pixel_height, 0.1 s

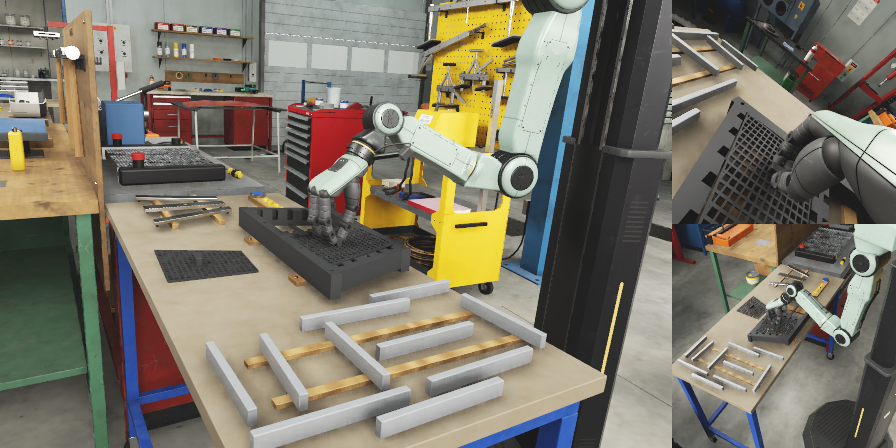R 15 320 1038, 3 100 -2, -85 2 -52, 6, tips 20 42 149, 31 68 150, 9 67 149, -13 52 67. Base. Camera 398, 1 28 96, 100 -5 0

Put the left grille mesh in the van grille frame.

R334236072500500500494t502525491i498490496m498487493r500500500
